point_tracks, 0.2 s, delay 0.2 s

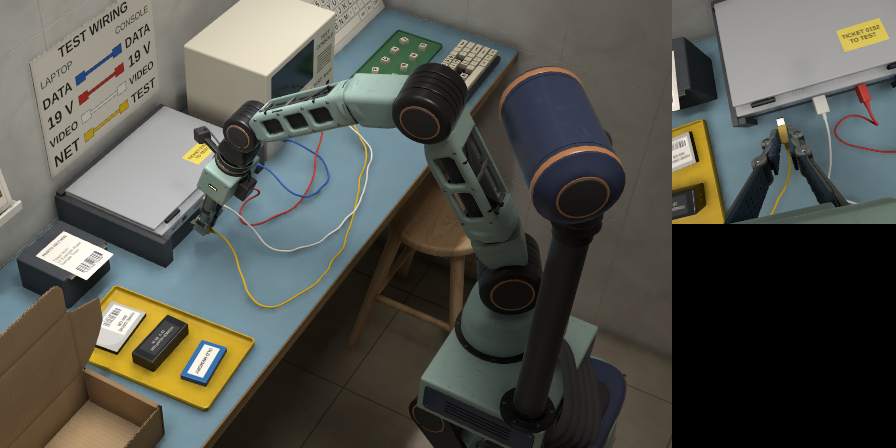R -240 -5 1971, -34 56 76, 50 -58 65, 14. Base. Camera 1412, 4 -74 -68
0: (222.5, 182.2, 1.880)
1: (200.3, 225.5, 1.960)
2: (210.8, 215.0, 1.982)
base: (0.000, 0.000, 0.000)

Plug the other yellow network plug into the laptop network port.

0: (219.5, 179.3, 1.885)
1: (199.0, 220.9, 1.968)
2: (205.1, 214.8, 1.981)
